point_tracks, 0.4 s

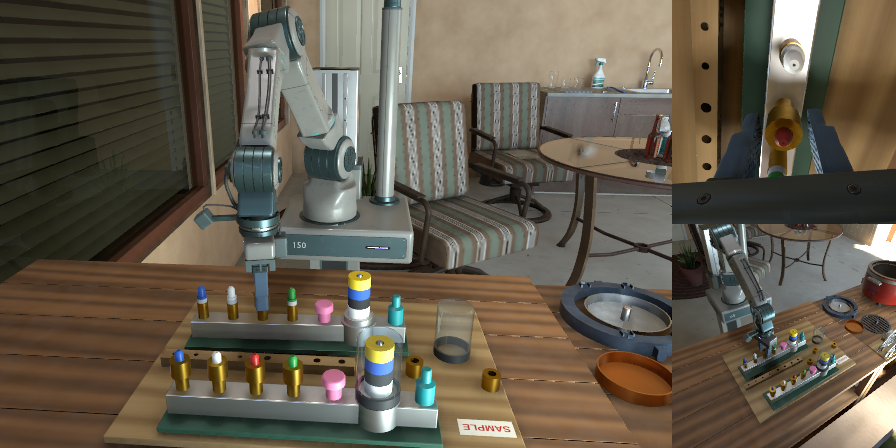R -127 125 853, -1 94 34, -16 -34 93, 36. Base. Camera 1308, 0 -94 -34
0: (257.8, 230.4, 0.812)
1: (261.1, 303.8, 0.827)
2: (260.4, 288.2, 0.880)
base: (0.000, 0.000, 0.000)

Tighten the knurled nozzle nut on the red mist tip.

0: (257.5, 230.4, 0.813)
1: (274.0, 299.9, 0.840)
2: (247.8, 291.9, 0.867)
